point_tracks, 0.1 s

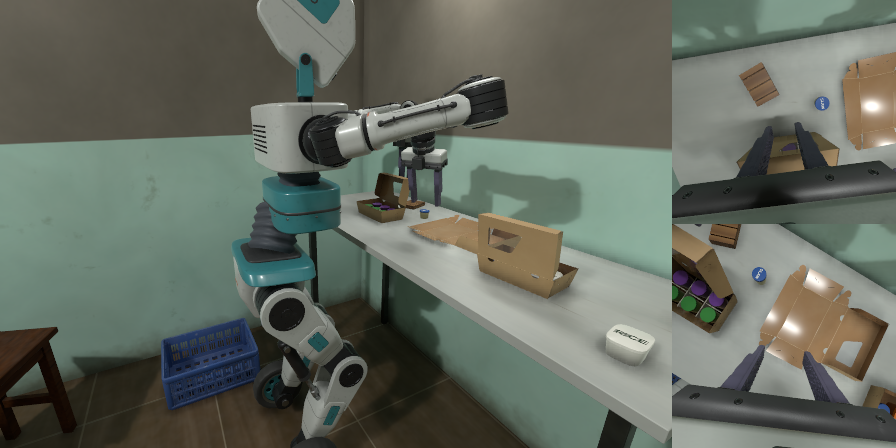R 289 -78 1074, 18 85 50, 77 20 -61, 70. L 280 -190 1344, 1 95 31, 45 28 -85, 40. Base. Camera 390, -1 -95 -31
0: (423.2, 164.0, 1.015)
1: (412.2, 196.8, 1.102)
2: (438.1, 201.1, 1.047)
10: (406.4, 145.4, 1.306)
11: (409.3, 177.1, 1.318)
12: (400.0, 174.7, 1.369)
base: (0.000, 0.000, 0.000)

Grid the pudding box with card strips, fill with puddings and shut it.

0: (435.9, 164.5, 0.973)
1: (423.5, 198.7, 1.060)
2: (451.2, 203.2, 1.004)
10: (406.2, 145.7, 1.307)
11: (409.3, 177.3, 1.319)
12: (400.0, 175.0, 1.370)
